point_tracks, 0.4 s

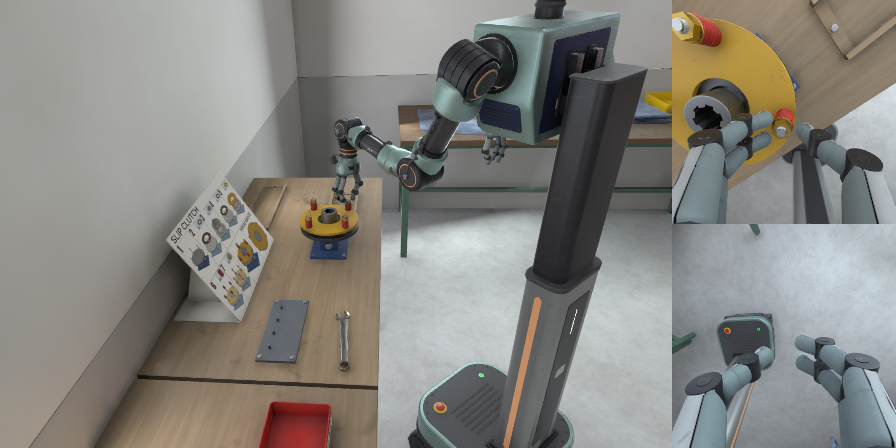R 567 -236 1674, 4 87 50, 79 -33 51, 22, tips 0 -20 145, 12 19 146, -12 19 147. L 41 -87 1547, 1 89 45, 75 -30 58, 23, tips 0 21 145, 12 -19 146, -12 -20 146. Base. Camera 1699, -4 -86 -50
0: (495.8, 125.6, 1.615)
1: (487.8, 159.3, 1.664)
2: (495.0, 156.3, 1.685)
3: (0.000, -0.020, 0.145)
4: (0.012, 0.019, 0.146)
5: (-0.012, 0.019, 0.147)
10: (347.6, 162.9, 1.492)
11: (352.1, 195.2, 1.560)
12: (342.6, 198.7, 1.534)
13: (0.000, 0.021, 0.145)
14: (0.012, -0.019, 0.146)
15: (-0.012, -0.020, 0.146)
base: (0.000, 0.000, 0.000)

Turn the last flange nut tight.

0: (495.8, 125.6, 1.614)
1: (487.9, 159.3, 1.664)
2: (495.0, 156.3, 1.685)
4: (0.012, 0.018, 0.146)
10: (345.5, 162.6, 1.494)
11: (347.4, 194.3, 1.566)
12: (346.0, 199.4, 1.528)
